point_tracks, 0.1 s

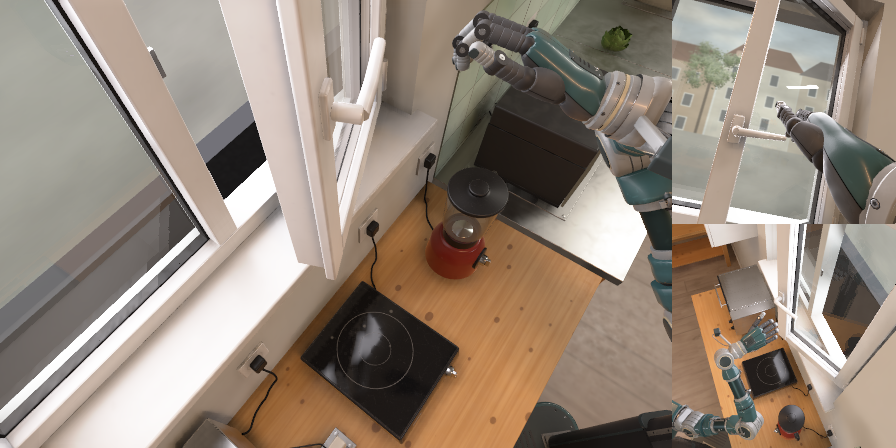R 140 -145 481, -83 16 54, -41 -82 -39, 0, tips 64 96 80, 23 80 105, 5 84 111, -13 78 106, -32 69 91. Camera 1248, -5 -51 -86
0: (581.4, 54.3, 0.416)
1: (462.6, 102.6, 0.485)
2: (457.2, 85.8, 0.478)
3: (0.064, 0.096, 0.080)
4: (0.023, 0.080, 0.105)
5: (0.005, 0.084, 0.111)
6: (-0.013, 0.078, 0.106)
7: (-0.032, 0.069, 0.091)

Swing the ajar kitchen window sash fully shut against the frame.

0: (562.1, 39.7, 0.424)
1: (446.9, 85.9, 0.493)
2: (441.4, 70.0, 0.482)
5: (0.004, 0.084, 0.111)
